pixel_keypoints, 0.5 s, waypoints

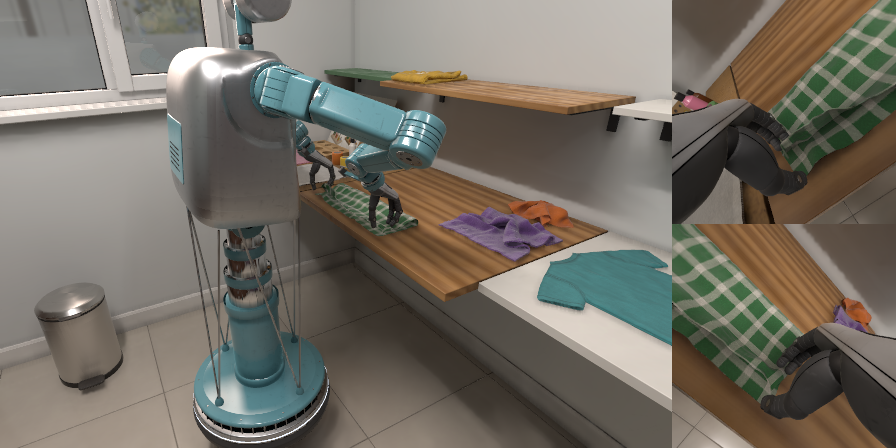R 137 -6 1247, -6 93 36, 85 -14 51, 43, tips 15 18 124, 21 75 125, 4 76 126. L -53 -140 1552, -7 93 36, -87 13 -48, 42, tips 15 -18 124, 21 -75 125, 4 -75 125. Base. Camera 1328, -2 -91 -41

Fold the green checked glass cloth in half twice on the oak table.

R545433490528495484548491490t500500500i500500500m500500500 L482391493472439492485439489t500500500i500500500m500500499
